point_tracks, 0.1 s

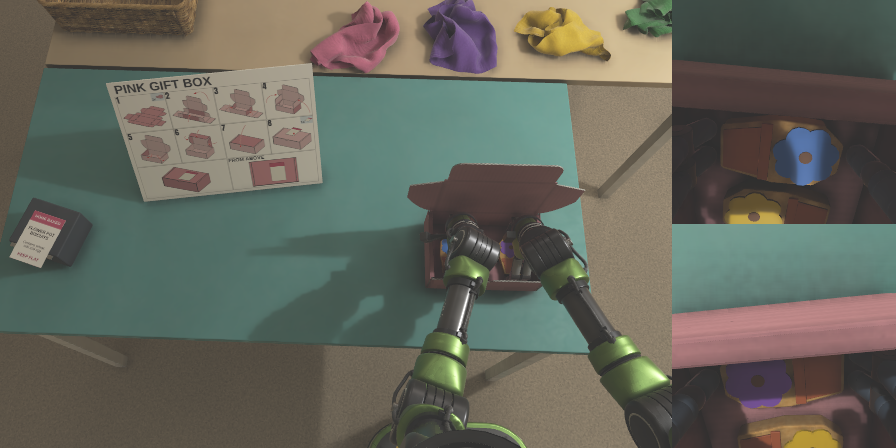R 393 70 1353, 0 36 93, -3 93 -36, 97, tips 0 -58 145, 12 56 147, -12 56 147. L 258 64 1355, 1 36 93, 3 -93 36, 98, tips 0 56 145, 12 -58 146, -12 -59 147. Base. Camera 1309, 0 -36 -93
0: (526.8, 236.0, 1.241)
1: (509.3, 229.8, 1.374)
2: (513.0, 279.6, 1.332)
3: (0.000, -0.058, 0.145)
4: (0.012, 0.056, 0.147)
5: (-0.012, 0.056, 0.147)
10: (460.5, 233.2, 1.243)
11: (449.5, 226.8, 1.376)
12: (451.3, 276.8, 1.334)
13: (0.000, 0.056, 0.145)
14: (0.012, -0.058, 0.146)
15: (-0.012, -0.059, 0.147)
base: (0.000, 0.000, 0.000)

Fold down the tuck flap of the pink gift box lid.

0: (526.9, 236.1, 1.241)
1: (509.3, 228.6, 1.375)
2: (513.2, 281.0, 1.331)
3: (0.000, -0.061, 0.145)
4: (0.012, 0.059, 0.146)
5: (-0.012, 0.059, 0.146)
10: (460.5, 233.0, 1.243)
11: (449.4, 225.7, 1.377)
12: (451.4, 277.9, 1.333)
13: (0.000, 0.061, 0.145)
14: (0.012, -0.059, 0.146)
15: (-0.012, -0.059, 0.146)
